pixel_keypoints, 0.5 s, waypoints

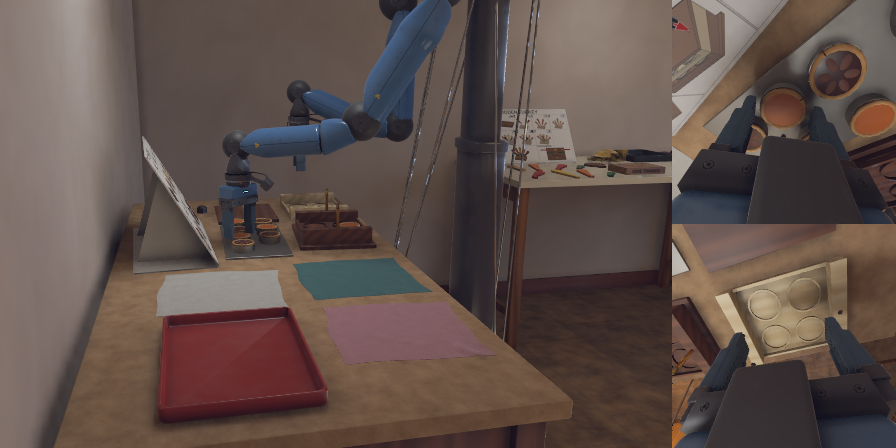R -116 -187 2023, -1 97 24, -14 -24 96, 94. L -251 18 1666, -1 97 24, 59 -19 78, 65. Base. Camera 460, 1 -97 -24

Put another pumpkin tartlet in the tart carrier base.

R462353500 L402450502 B500500500
